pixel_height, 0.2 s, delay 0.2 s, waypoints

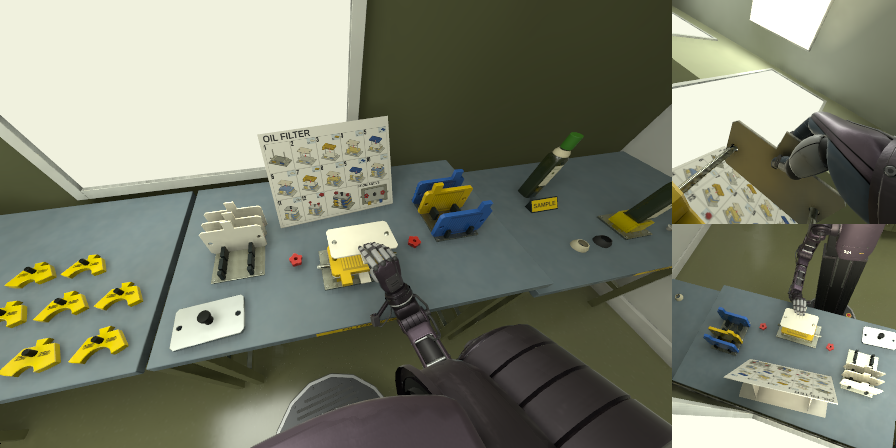R 68 466 306, -50 1 86, -16 -98 -9, 0, tips 14 34 104, 18 45 106, 4 43 104, -10 41 101, -22 40 91. Base. Head -20 50. Camera 601, 0 77 64, 100 0 0

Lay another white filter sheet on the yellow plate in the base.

R362256103483500498500t501537476i497473485m500494497r501496498l500499500 B500500500 E503500
